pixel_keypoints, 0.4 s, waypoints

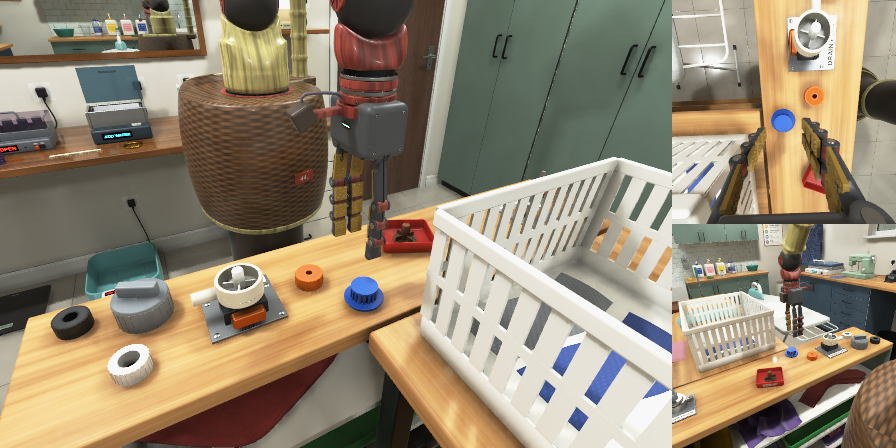R 33 11 488, -2 86 52, -47 -46 75, 57. Camera 391, 1 -85 -52

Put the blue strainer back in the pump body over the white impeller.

R535449572545582568517539560
